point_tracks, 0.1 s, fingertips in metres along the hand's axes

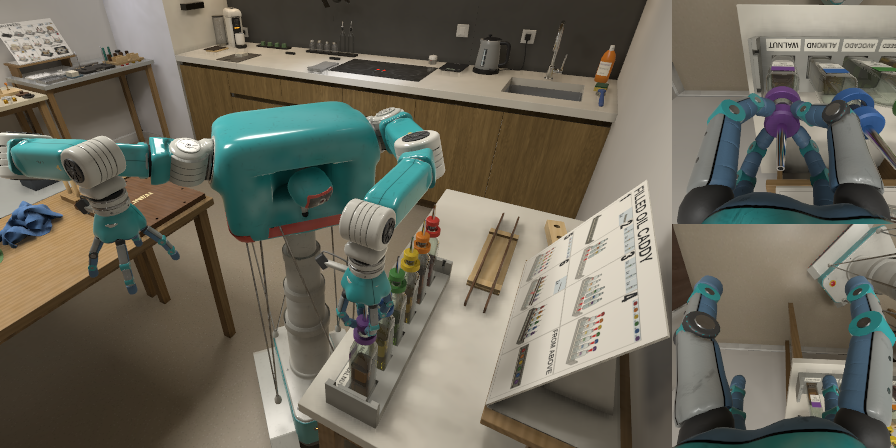R -386 75 761, 2 82 57, 95 -20 25, 126, tips 0 -73 123, 72 0 123, 0 72 123, -72 0 123. L 53 176 730, 2 82 57, -27 -54 80, 26, tips 0 17 123, 20 0 122, 0 -22 122, -19 0 122. Base. Camera 1627, -2 -82 -57
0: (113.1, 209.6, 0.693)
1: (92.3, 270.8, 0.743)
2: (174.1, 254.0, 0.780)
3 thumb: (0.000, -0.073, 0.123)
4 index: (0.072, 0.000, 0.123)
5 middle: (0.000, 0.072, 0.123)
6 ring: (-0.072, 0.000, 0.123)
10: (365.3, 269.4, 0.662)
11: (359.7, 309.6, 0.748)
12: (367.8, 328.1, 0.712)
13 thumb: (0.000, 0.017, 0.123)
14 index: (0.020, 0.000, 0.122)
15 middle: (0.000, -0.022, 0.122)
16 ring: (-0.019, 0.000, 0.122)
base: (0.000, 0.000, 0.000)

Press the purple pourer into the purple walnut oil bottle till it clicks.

0: (113.1, 210.0, 0.693)
1: (92.4, 271.1, 0.743)
2: (174.2, 254.2, 0.779)
10: (365.3, 273.1, 0.665)
11: (361.0, 315.3, 0.746)
12: (366.5, 328.1, 0.721)
13 thumb: (0.000, -0.006, 0.109)
14 index: (-0.012, -0.002, 0.101)
15 middle: (-0.001, 0.012, 0.101)
16 ring: (0.013, -0.002, 0.100)
